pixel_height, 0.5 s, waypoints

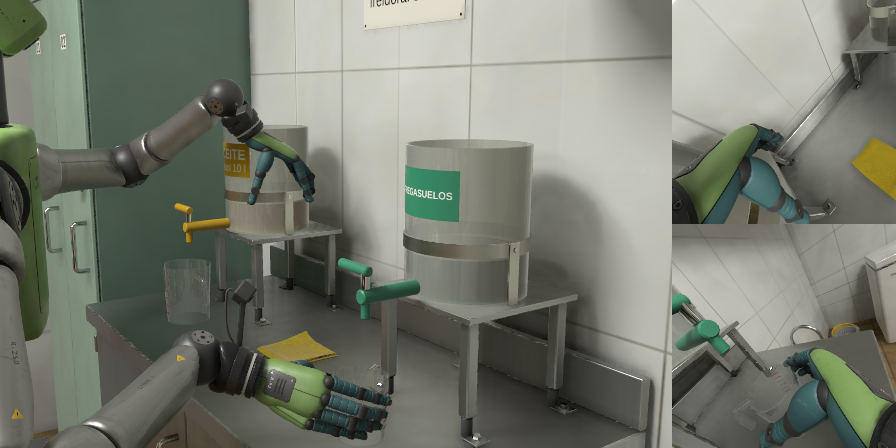R 24 413 962, 73 39 56, 61 0 -79, 96, tips 14 -8 124, 21 103 125, 4 102 125, -13 103 122, -28 102 104. L -110 210 1444, -1 100 1, -95 0 -30, 96, tips 15 12 123, 21 -105 124, 4 -106 125, -13 -106 122, -28 -104 103. Camera 481, 0 18 98, 100 1 0

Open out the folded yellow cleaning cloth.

R317369105493492488499t500500500i500500500m500500500r500499500l500500500 L284202267510541507463t500477501i500523501m500523500r500524500l501514507
